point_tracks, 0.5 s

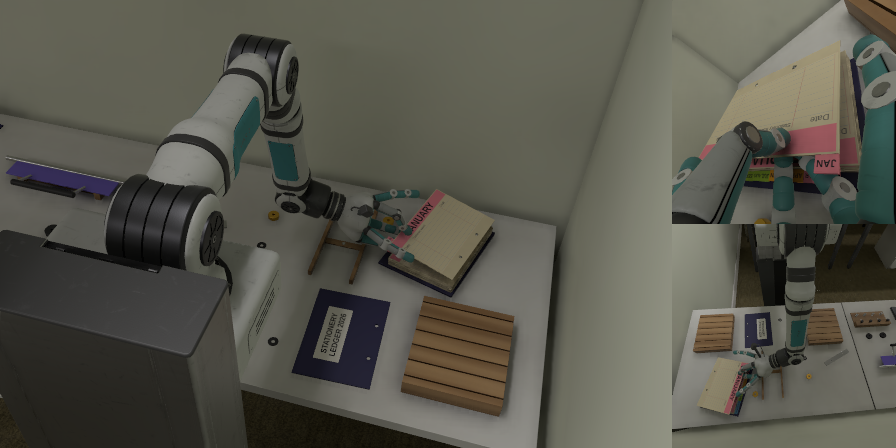R 148 18 1527, 92 33 18, -36 59 72, 0, tips 0 -4 144, 89 -29 145, 5 6 148, -6 7 147, -90 -29 145. Base. Camera 1135, 2 -72 -69
0: (352.5, 212.5, 1.504)
1: (406.8, 228.8, 1.519)
2: (402.7, 234.3, 1.534)
3: (0.000, -0.004, 0.144)
4: (0.089, -0.029, 0.145)
5: (0.005, 0.006, 0.148)
6: (-0.006, 0.007, 0.147)
7: (-0.090, -0.029, 0.145)
base: (0.000, 0.000, 0.000)

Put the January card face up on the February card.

0: (354.7, 214.0, 1.503)
1: (411.3, 228.3, 1.512)
2: (399.8, 241.2, 1.549)
3: (0.000, 0.022, 0.122)
5: (-0.016, -0.020, 0.121)
6: (0.013, -0.019, 0.122)
